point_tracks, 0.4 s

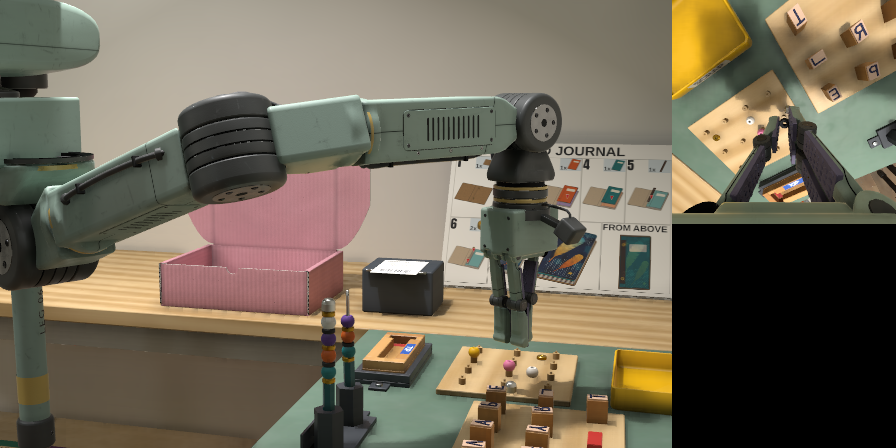R 217 125 1115, 1 99 14, -76 10 -64, 11. Camera 369, 0 -99 -14
0: (518.4, 228.1, 1.098)
1: (524.4, 325.0, 1.125)
2: (508.1, 329.4, 1.105)

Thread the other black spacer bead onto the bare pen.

0: (490.8, 201.2, 1.076)
1: (493.4, 300.5, 1.104)
2: (484.1, 305.1, 1.081)
